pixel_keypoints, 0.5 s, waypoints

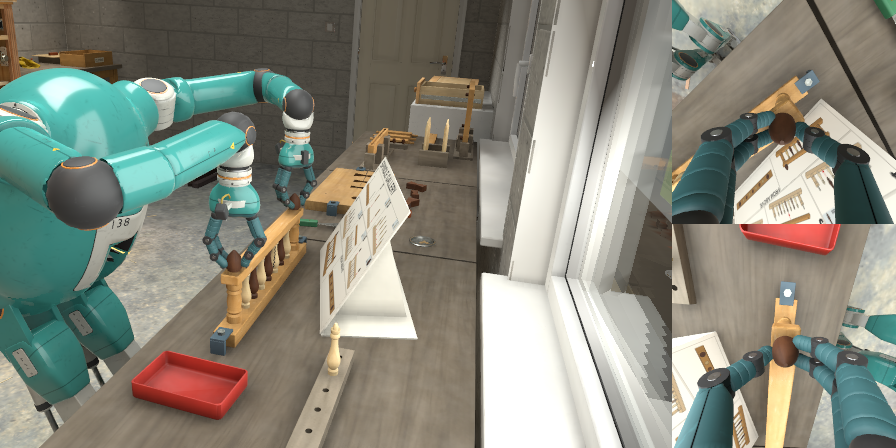R -187 64 1058, -6 94 35, -99 -8 6, 19, tips 0 -19 145, 12 18 146, -12 17 147. L -101 -57 1408, -6 94 34, 80 -16 57, 19, tips 0 18 145, 12 -17 147, -12 -17 146. Base. Camera 594, 6 -94 -35

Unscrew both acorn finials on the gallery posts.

R397456499404545507392550491t500516493i500487495m500487495 L459391500459460500457463500t500484493i500514495m500511496 B500500500
